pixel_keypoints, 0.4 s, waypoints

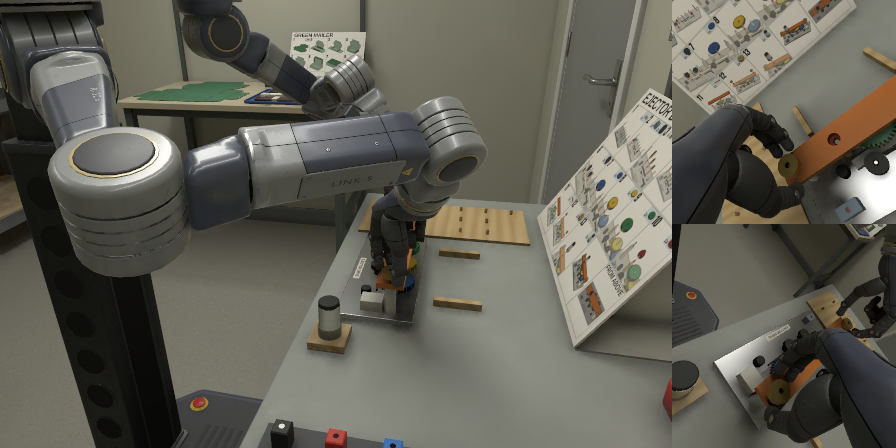R 75 61 687, 2 91 42, -20 -41 89, 35, tips 15 22 124, 24 72 125, 7 72 125, -10 40 66, -22 39 59. L 129 -37 896, 1 91 41, -95 -11 28, 35, tips 15 -22 124, 24 -72 125, 6 -72 125, -10 -40 66, -21 -39 60. Base. Camera 426, -2 -91 -42

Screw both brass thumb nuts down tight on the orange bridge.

R557441502569571520541558482t500508500i500490500m500490500r500500500l500500499 L574371498560473482581466518t500496500i500510500m500510500r500500500l500500499 B500500500
